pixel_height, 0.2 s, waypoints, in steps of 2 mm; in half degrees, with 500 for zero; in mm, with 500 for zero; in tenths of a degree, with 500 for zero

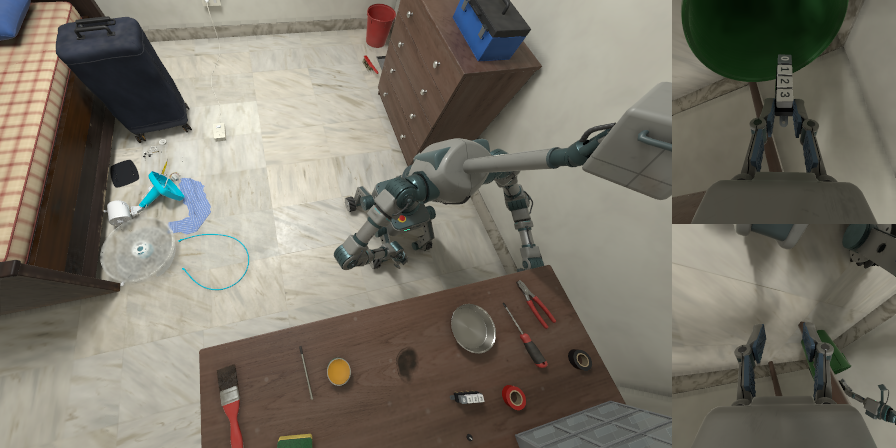R 487 1369 321, 45 89 -11, 71 -28 64, 49. L 1087 1252 109, 18 66 -73, 95 -31 -5, 22. Base. Camera 1640, 7 92 37, 100 -7 0

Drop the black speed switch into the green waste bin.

L521300179500501499479 B500500500
